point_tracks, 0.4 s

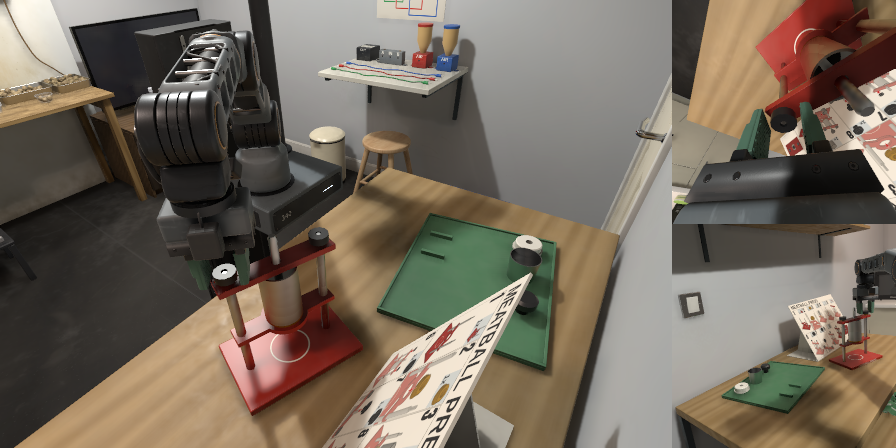R -142 59 487, 4 82 57, 99 -11 9, 39. Base. Camera 545, -4 -81 -58
0: (200.3, 187.3, 0.418)
1: (199.2, 272.7, 0.484)
2: (246.5, 266.9, 0.489)
base: (0.000, 0.000, 0.000)

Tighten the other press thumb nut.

0: (199.9, 187.6, 0.418)
1: (205.6, 284.3, 0.466)
2: (239.0, 256.6, 0.507)
